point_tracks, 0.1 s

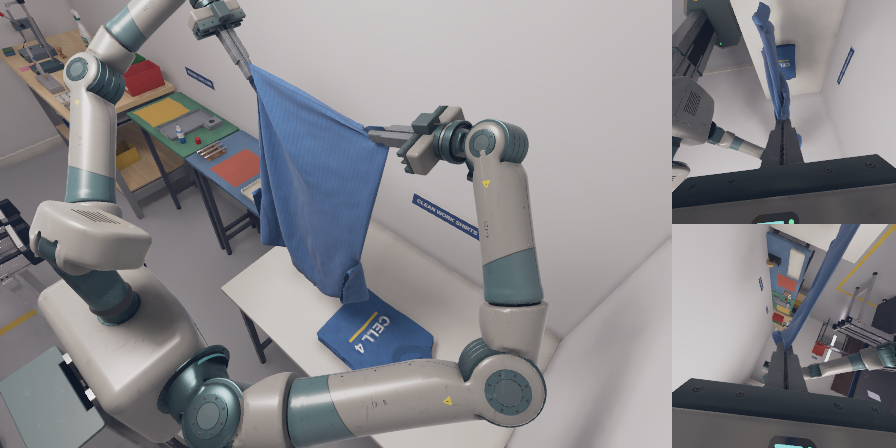R 84 -182 737, -59 -26 76, -65 71 -27, 3. L -217 -381 914, 52 83 22, 67 -55 50, 3. Base. Camera 1276, 0 -67 -74
0: (422.4, 138.0, 0.645)
1: (379.8, 129.8, 0.740)
2: (372.9, 137.1, 0.734)
10: (221.0, 26.4, 0.888)
11: (252.4, 70.0, 0.920)
12: (245.3, 73.0, 0.909)
base: (0.000, 0.000, 0.000)

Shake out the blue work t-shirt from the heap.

0: (414.9, 151.4, 0.649)
1: (373.5, 141.5, 0.743)
2: (367.3, 148.0, 0.738)
10: (216.5, 36.2, 0.892)
11: (247.7, 79.3, 0.923)
12: (241.4, 82.2, 0.913)
base: (0.000, 0.000, -0.001)
